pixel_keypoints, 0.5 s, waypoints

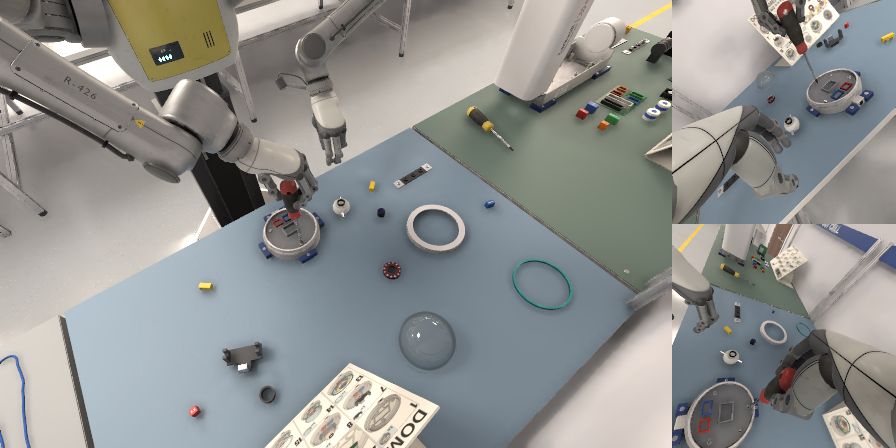R -90 -60 668, 5 58 81, 100 -3 -4, 26, tips 15 28 134, 25 69 135, 7 71 135, -11 65 132. L -21 -188 893, 4 59 81, -40 -73 55, 42, tips 14 -22 134, 26 -80 135, 7 -80 135, -11 -44 71. Base. Camera 705, -4 -59 -81

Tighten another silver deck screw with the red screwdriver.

R443385502446455501461455502t493518495i498489497m500494498 L488335499487384497495402501t500500500i500500500m500500500r500500500 B500500500
